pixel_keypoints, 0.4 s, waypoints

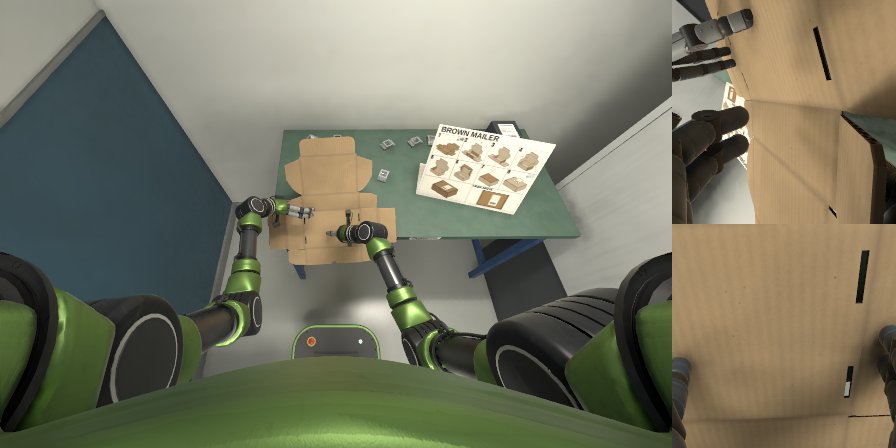R 45 29 990, 1 -4 100, 99 -11 -1, 126, tips 0 -78 144, 12 75 146, -12 76 146. L -113 -60 962, 88 6 48, -42 -41 81, 57, tips 0 40 145, 12 -34 147, -12 -34 147. Base. Head 0 62. Camera 913, 0 -47 -88

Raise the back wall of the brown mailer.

R511512517494511516527507513t500509504i500498501m500493503 L443460512470465500474467534t500472493i500521495m500521495 B500500500
